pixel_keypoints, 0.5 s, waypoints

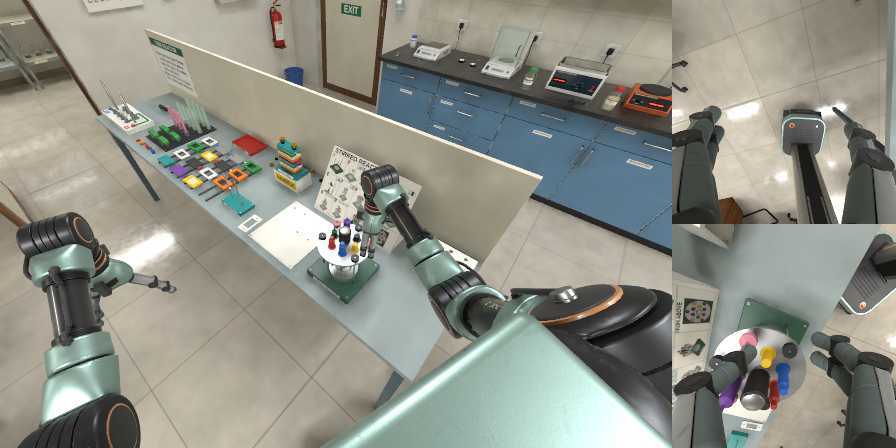R 101 60 826, -1 69 72, -27 70 -67, 58, tips 0 -38 145, 12 37 146, -12 37 146. L -458 180 629, 0 67 74, 87 -36 33, 126, tips 0 75 145, 12 -74 147, -12 -74 147. Base. Head -29 47. Camera 907, 0 -67 -74

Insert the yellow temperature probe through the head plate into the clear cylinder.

R571510379564536401560573387t500499500i500501500m500501500 L267574500334595500263638499 B500500500 E499500
